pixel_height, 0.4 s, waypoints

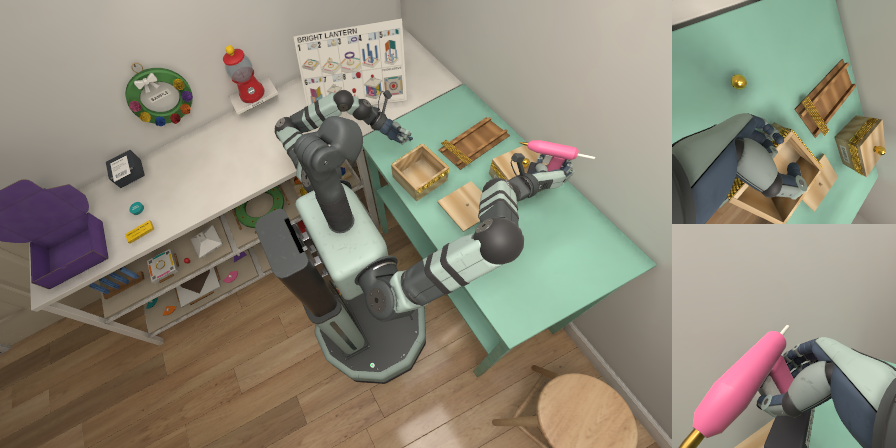R 421 932 640, 40 29 87, 91 0 -42, 45, tips 13 8 104, 17 66 106, 3 66 105, -11 66 103. L 57 1050 884, 79 11 -60, -14 -92 -35, 20, tips 14 -16 90, 14 -62 92, 6 -36 62, -8 -33 55. Base. Camera 1173, -18 86 47, 98 20 0

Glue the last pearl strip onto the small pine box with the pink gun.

R554159241500500500485t501510499i500495500m501496500r500498500 L433117198572531493499t500500500i500500500m500500500r500500500 B500500500
